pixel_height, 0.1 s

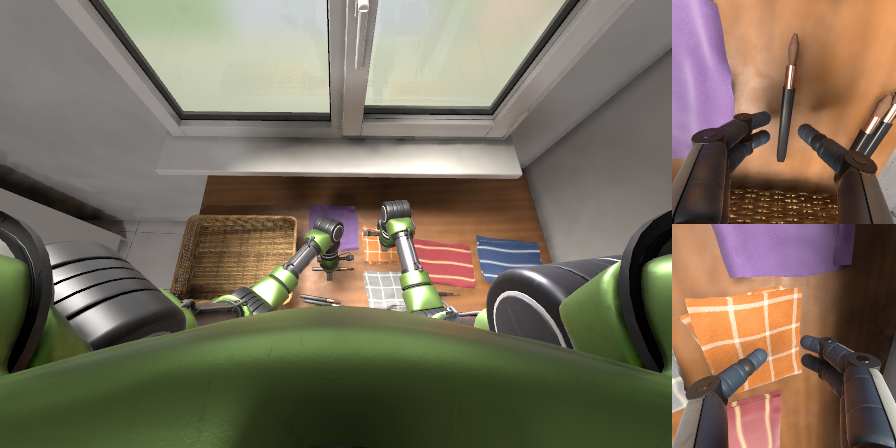R 180 931 316, 0 94 34, -1 -34 94, 36, tips 0 -27 145, 12 26 146, -12 26 147. L -23 969 199, 0 100 0, 0 0 -100, 30, tips 0 24 146, 12 -23 146, -12 -22 147. Base. Head 0 69. Camera 1016, 0 93 36, 100 0 0

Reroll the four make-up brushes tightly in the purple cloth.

R381234085500500500501t500500500i500500500m500500500 L329266044500500500501t500500500i500500501m500500500
